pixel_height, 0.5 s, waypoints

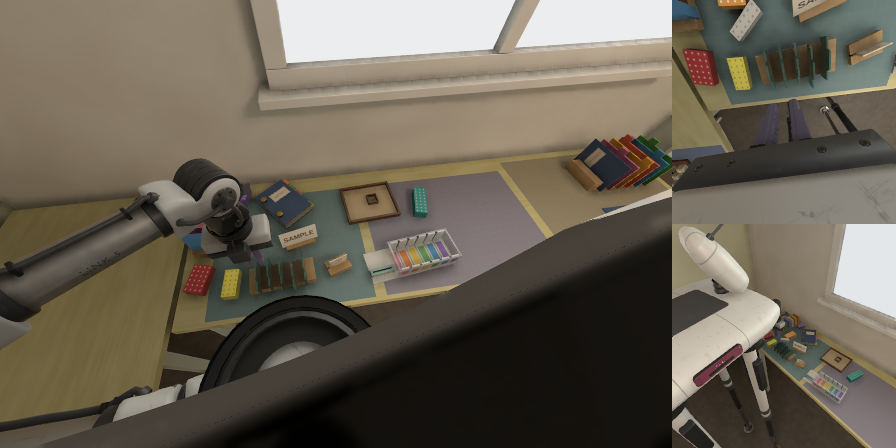R -176 475 226, 0 100 -1, 97 0 24, 17. Base. Head -20 56. Camera 657, 0 83 56, 100 0 0

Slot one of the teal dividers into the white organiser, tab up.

R302258089500504499500
